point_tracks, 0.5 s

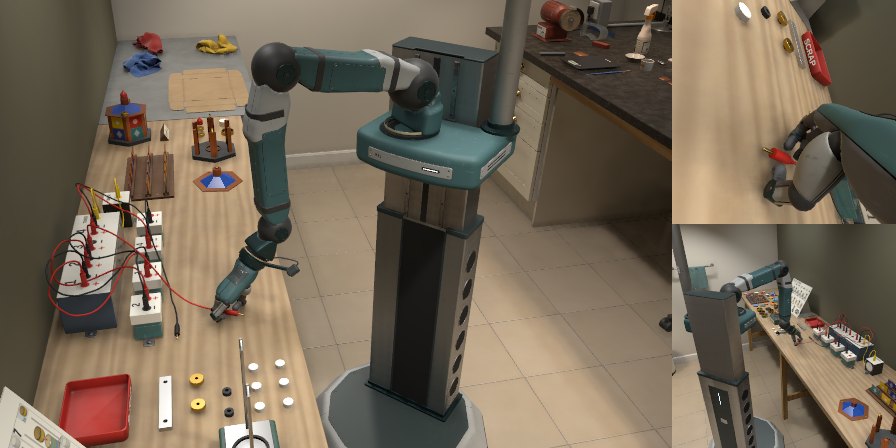R -248 209 1520, -26 72 64, -62 38 -68, 13, tips 17 27 106, 18 67 107, 6 43 74. Base. Camera 947, 1 -86 -50
0: (235.1, 279.0, 1.443)
1: (231.9, 310.6, 1.531)
2: (221.5, 317.4, 1.509)
3: (0.017, 0.027, 0.106)
4: (0.018, 0.067, 0.107)
5: (0.006, 0.043, 0.074)
base: (0.000, 0.000, 0.000)

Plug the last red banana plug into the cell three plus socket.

0: (235.6, 280.5, 1.445)
1: (231.2, 312.5, 1.531)
2: (223.3, 317.7, 1.514)
3: (0.018, 0.032, 0.106)
4: (0.018, 0.060, 0.108)
5: (0.006, 0.044, 0.074)
